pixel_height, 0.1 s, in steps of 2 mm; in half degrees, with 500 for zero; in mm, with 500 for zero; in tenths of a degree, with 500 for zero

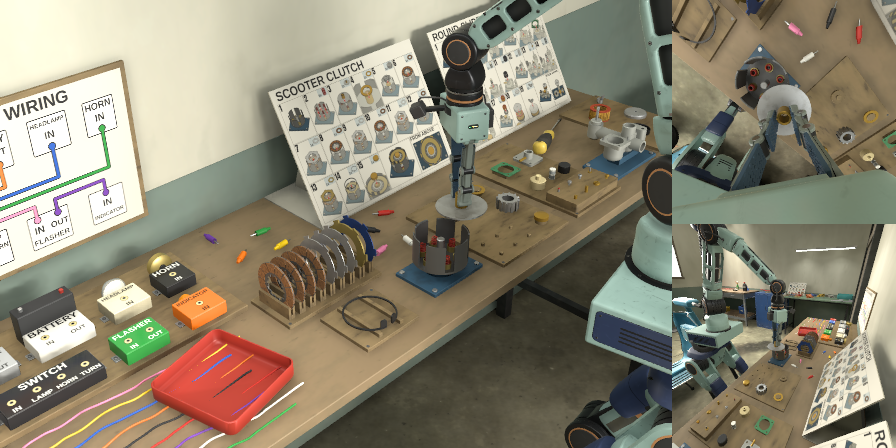R 214 804 1390, 2 100 -1, -22 2 97, 23. Base. Camera 1778, -1 53 85, 100 2 0

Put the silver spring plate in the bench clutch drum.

R447200486501500502491 B500500500
